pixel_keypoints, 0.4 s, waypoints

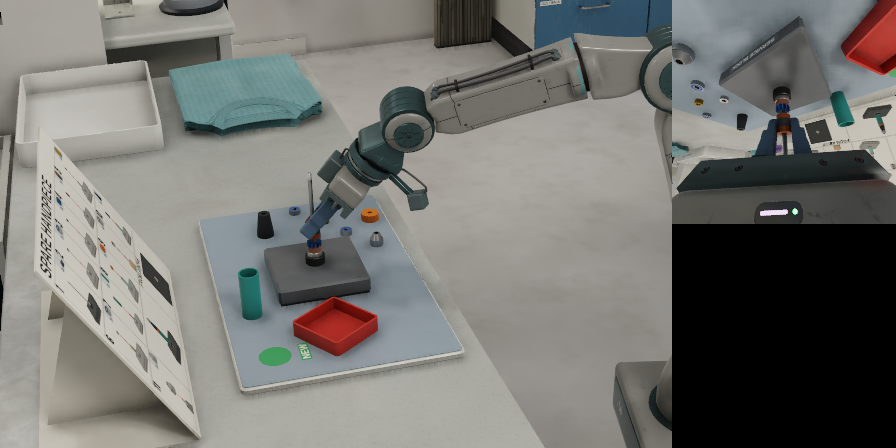R -34 1 1618, -58 63 52, -26 46 -85, 19. Base. Camera 852, -5 -88 -47

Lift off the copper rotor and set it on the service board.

R519301471472385467467393477
